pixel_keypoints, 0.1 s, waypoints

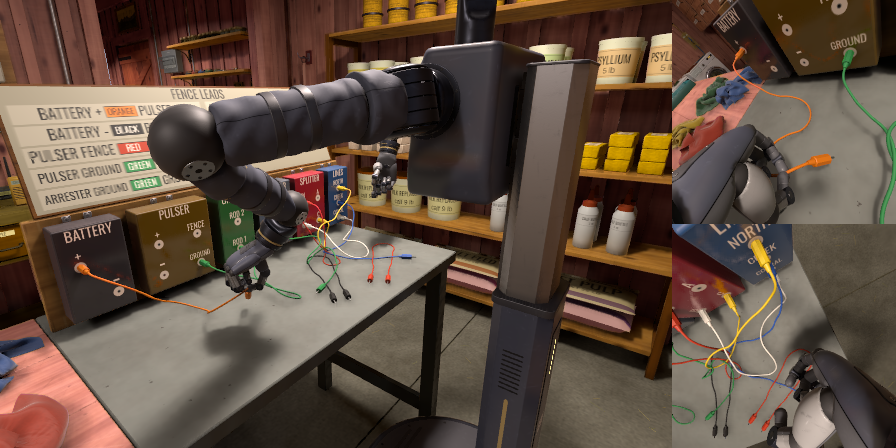R 118 -105 1199, -32 72 -62, 6 67 74, 16, tips 17 25 106, 17 69 108, 7 43 74, -10 41 66, -22 39 59. L -194 154 834, 2 94 35, 98 -8 16, 0, tips 17 -40 105, 19 -50 108, 6 -45 63, -10 -43 56, -22 -42 51. Base. Camera 471, -2 -95 -31

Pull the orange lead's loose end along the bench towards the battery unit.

R545414500536441497536457503t500500500i500501500m500500500r500500499l500500500 L388565443395637458387644445t502492495i502509494m500500501r500500500l501501501 B500500500
